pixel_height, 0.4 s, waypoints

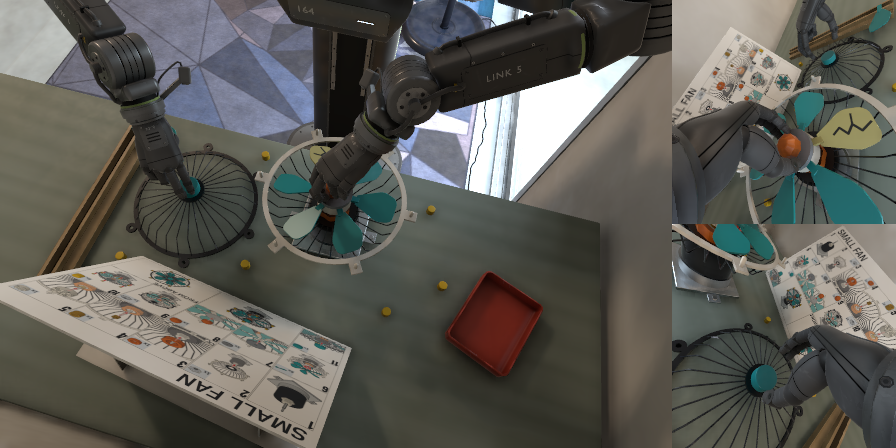R -249 631 387, 0 100 0, 37 0 -93, 55, tips 12 5 104, 20 73 106, 5 73 105, -8 34 56, -18 33 50. L 22 572 336, 2 100 0, 86 -2 50, 34, tips 12 -16 104, 20 -62 105, 5 -63 106, -8 -34 50, -18 -34 45. Base. Camera 732, 3 90 42, 100 -4 0

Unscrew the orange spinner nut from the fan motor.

R181174101500500500500t500500500i500500500m500501500l501500500 L335186161501616502491t501495500i500504500m500506499r500500505l500501505 B500500500
